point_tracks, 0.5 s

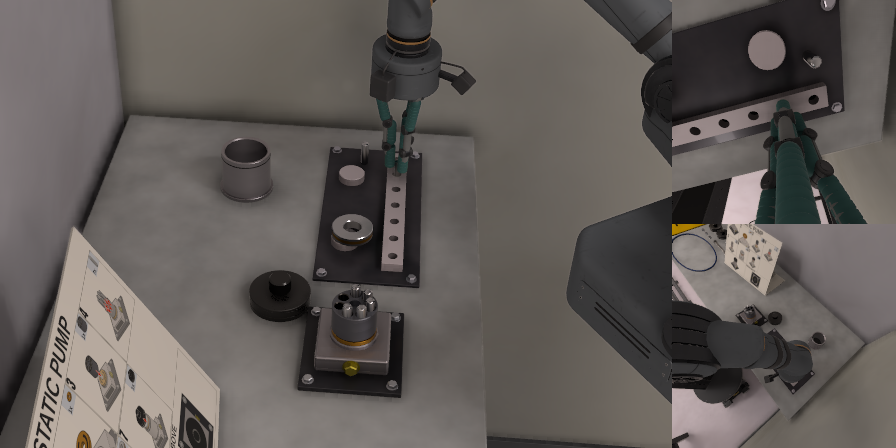R 97 -99 1728, -3 78 62, -41 -58 70, 10. Camera 1880, 3 -79 -62
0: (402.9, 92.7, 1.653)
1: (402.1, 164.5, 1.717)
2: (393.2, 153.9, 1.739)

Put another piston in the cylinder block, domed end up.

0: (403.2, 86.4, 1.642)
1: (401.8, 158.1, 1.708)
2: (394.0, 148.9, 1.726)
